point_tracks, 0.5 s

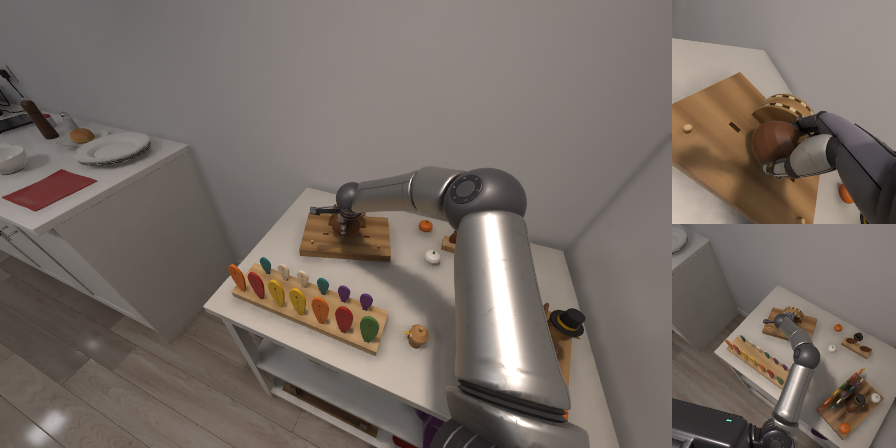R 24 8 770, -6 74 67, 13 -66 74, 46, tips 12 22 107, 18 80 106, 2 81 105, -12 79 101. Base. Head -24 43. Camera 1459, 0 -74 -68
0: (346.9, 192.3, 0.691)
1: (341.9, 233.4, 0.746)
2: (344.3, 218.6, 0.795)
3: (0.012, 0.022, 0.107)
4: (0.018, 0.080, 0.106)
5: (0.002, 0.081, 0.105)
6: (-0.012, 0.079, 0.101)
base: (0.000, 0.000, 0.000)
head: (-0.427, 0.746)

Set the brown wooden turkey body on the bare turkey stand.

0: (347.3, 194.8, 0.702)
1: (342.7, 233.8, 0.761)
2: (344.5, 222.6, 0.799)
3: (0.014, 0.056, 0.095)
4: (0.018, 0.074, 0.107)
5: (0.003, 0.066, 0.104)
6: (-0.011, 0.071, 0.101)
